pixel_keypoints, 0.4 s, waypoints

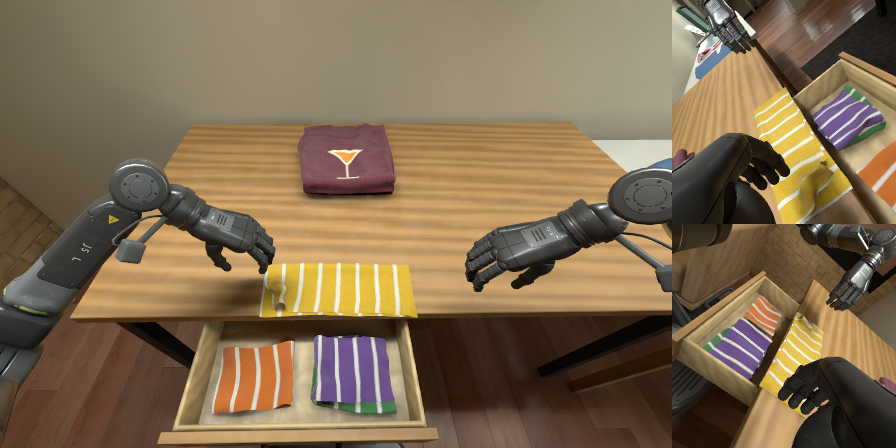R 284 104 482, 0 65 76, -100 0 0, 54, tips 15 12 125, 21 81 125, 4 81 126, -12 81 122, -28 83 109. L -178 82 533, -1 66 75, -100 0 -1, 53, tips 15 -12 124, 21 -81 125, 4 -81 125, -12 -82 122, -28 -83 109. Base. Head 0 46. Camera 1375, 0 -65 -76

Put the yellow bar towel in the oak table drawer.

R697526500682587500638587500t500500499i500500500m499501499r500500500l500500500 L483518570467571559505571559t500500500i500500500m500500500r500500500l500500500 B500500500
